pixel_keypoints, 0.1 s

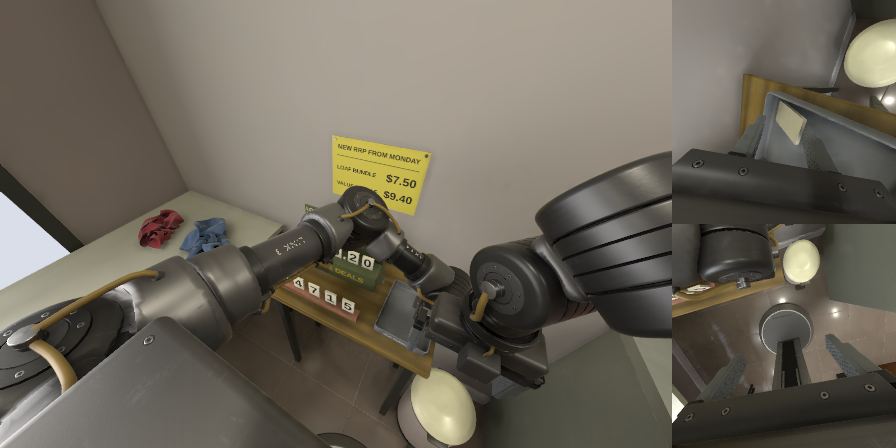R 174 207 332, 0 76 65, 87 32 -38, 110. L 282 250 682, 31 26 91, -40 91 -12, 50. Base. Camera 685, 0 -76 -65

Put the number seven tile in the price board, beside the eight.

R651650500 L592635485585645487593612487 B500500500
